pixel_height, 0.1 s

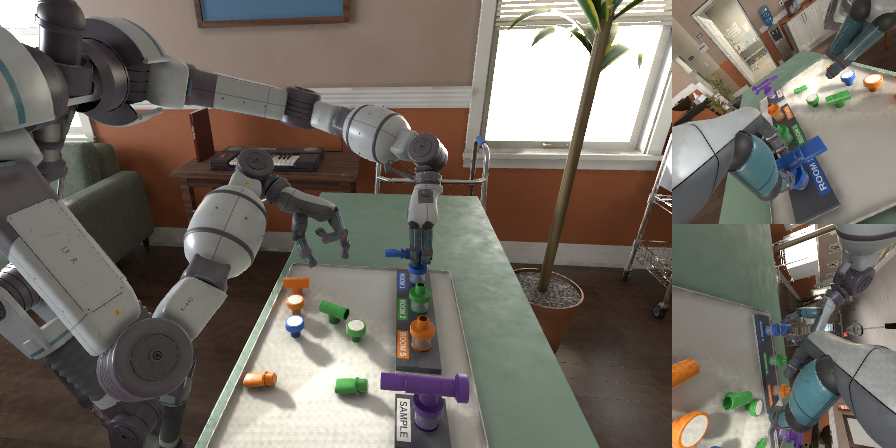R -30 438 765, 27 72 -64, 94 -5 34, 35, tips 22 20 153, 21 96 154, 9 55 92. L 187 485 841, 0 100 -3, 12 3 99, 19, tips 22 -37 152, 30 -76 154, 6 -77 154. Base. Camera 592, -1 43 90, 100 3 0

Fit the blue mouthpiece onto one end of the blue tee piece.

R320265143493514501501t500500500m500500500 L417254105500500500485t504474491i500517494m500510496 B500500500
